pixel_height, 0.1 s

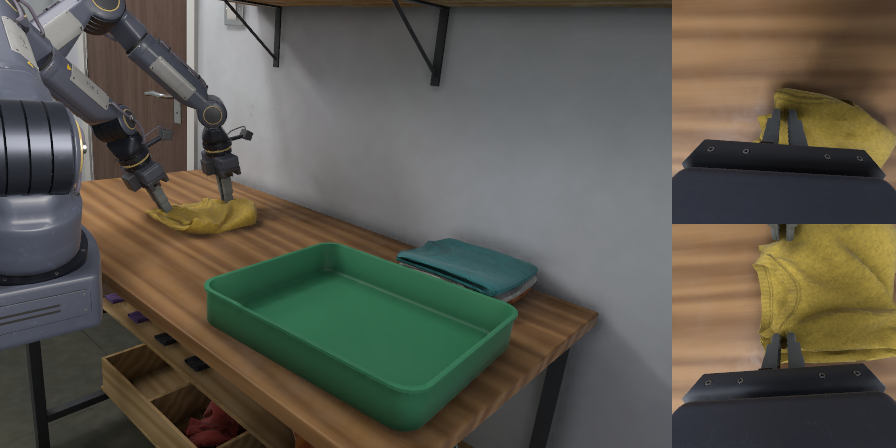R -371 364 1191, 35 87 36, 72 -1 -69, 9. L -247 365 1305, 15 98 16, 63 3 -78, 11. Base. Camera 392, 3 30 95, 100 -8 0

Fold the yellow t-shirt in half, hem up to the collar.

R163205027500500500498 L227197026500500500497 B500500500
